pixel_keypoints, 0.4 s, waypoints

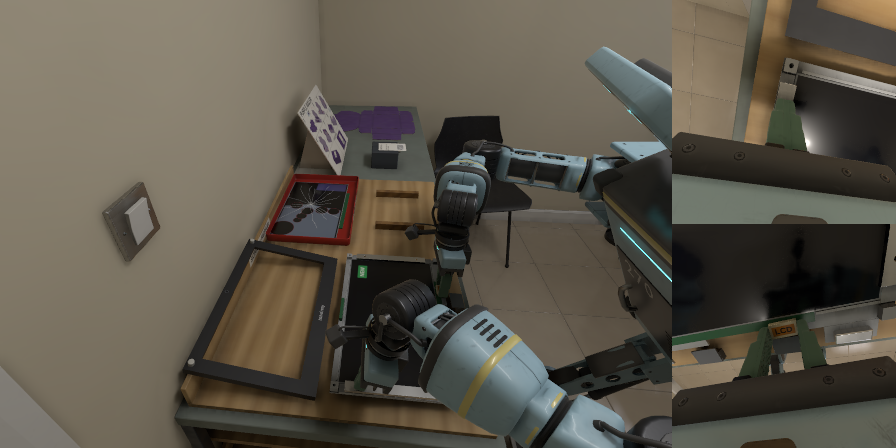R 250 146 815, 1 86 51, 11 -50 86, 31. L 46 285 624, -26 78 57, 10 -57 82, 0. Base. Camera 656, -2 -82 -57

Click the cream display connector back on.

R613530502607600510605586494 L544682511523731510523747510 B500500500
